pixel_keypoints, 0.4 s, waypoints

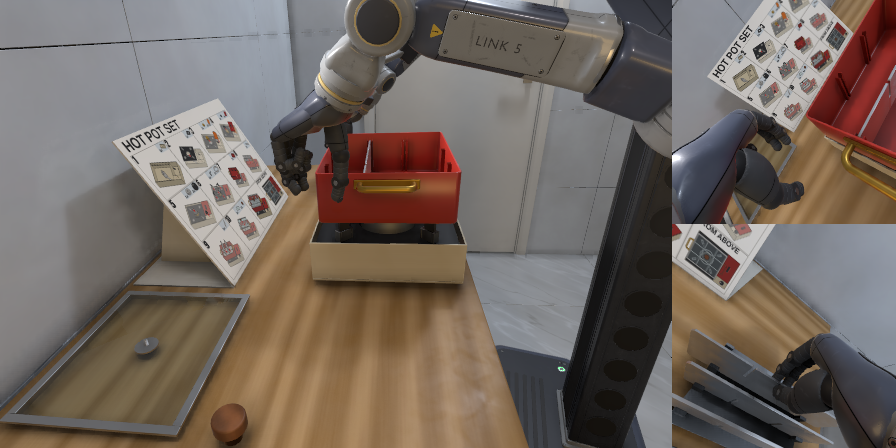R 12 -200 1162, 5 90 43, -99 -1 13, 0, tips 15 41 124, 23 54 125, 6 54 125, -10 40 61, -21 39 55. L -26 -50 552, 5 90 43, 80 22 -55, 50, tips 15 -14 125, 24 -79 126, 6 -79 125, -10 -40 66, -21 -39 59. Base. Camera 399, -5 -90 -43

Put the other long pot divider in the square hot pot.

R500294473507360474497361475t502516494i498493497m500493496r500500497l500501497 L474309500501451500462438500t500500500i500500500m500500500r500500499l500500500
